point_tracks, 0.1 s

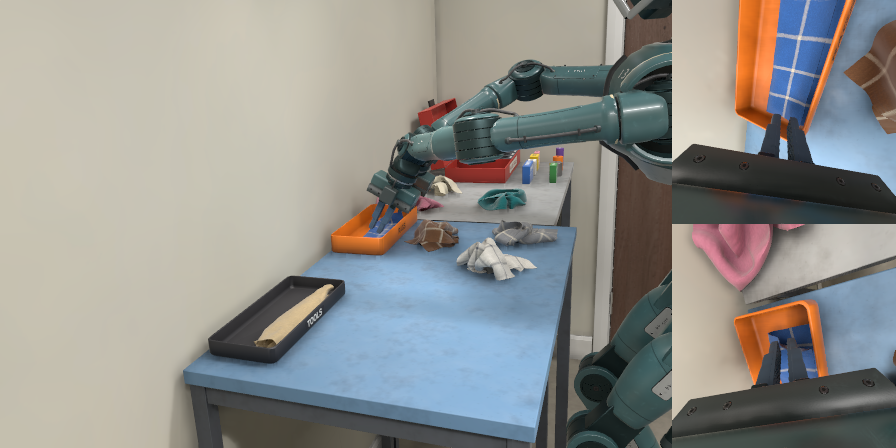R 167 -48 1722, -28 77 58, 85 48 -22, 11. L 98 4 1530, -37 82 43, 84 50 -23, 11. Base. Camera 499, -7 -96 -28
0: (413.3, 168.3, 1.652)
1: (392.4, 202.2, 1.725)
2: (402.4, 207.7, 1.719)
10: (397.2, 181.6, 1.478)
11: (381.8, 227.8, 1.526)
12: (370.8, 221.4, 1.533)
base: (0.000, 0.000, 0.000)

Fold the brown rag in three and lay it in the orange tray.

0: (416.1, 161.6, 1.640)
1: (395.1, 196.1, 1.713)
2: (405.2, 201.5, 1.706)
10: (401.0, 173.3, 1.469)
11: (385.5, 220.2, 1.517)
12: (374.4, 213.8, 1.524)
